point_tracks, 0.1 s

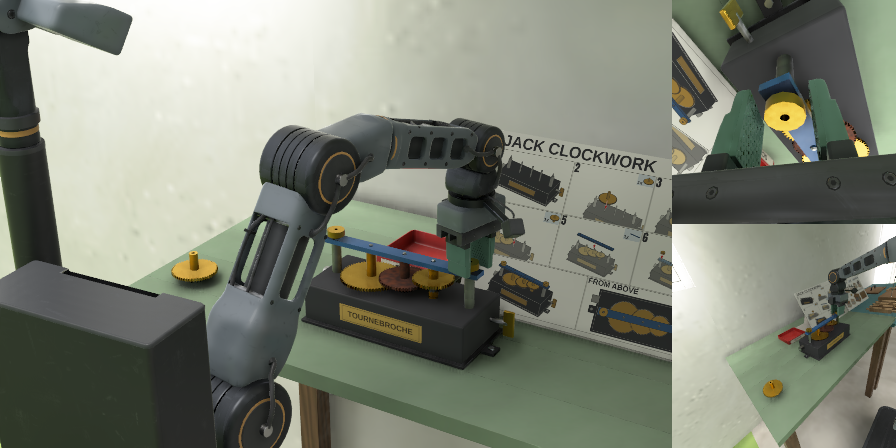R 204 58 1698, 3 91 41, -76 29 -59, 38. Base. Camera 893, -3 -91 -41
0: (470.8, 187.9, 1.649)
1: (482.3, 255.2, 1.715)
2: (456.0, 267.0, 1.681)
base: (0.000, 0.000, 0.000)

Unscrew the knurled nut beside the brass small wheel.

0: (470.5, 187.9, 1.649)
1: (487.4, 258.4, 1.704)
2: (451.1, 263.5, 1.693)
